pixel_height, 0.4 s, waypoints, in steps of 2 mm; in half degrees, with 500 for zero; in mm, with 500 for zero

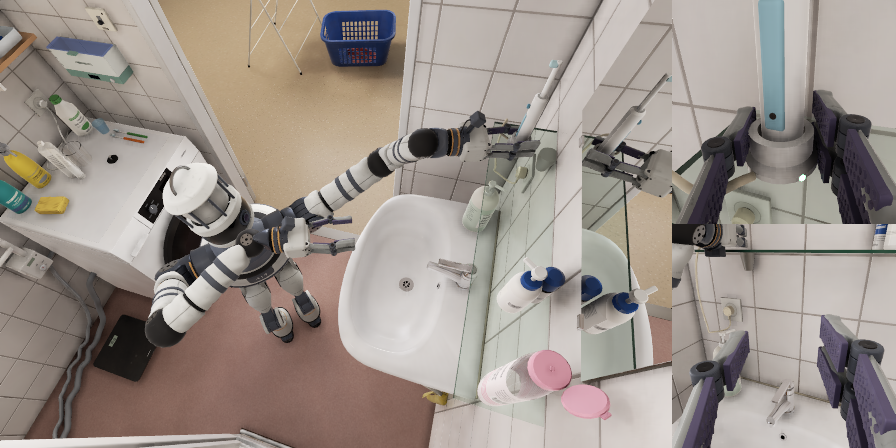R -43 777 408, 100 1 9, 9 0 -100, 54. L 373 680 578, 100 3 0, 0 0 -100, 43. Camera 2053, -8 87 48, 100 9 0

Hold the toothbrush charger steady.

R345231638500500501499 L523140684501501500491
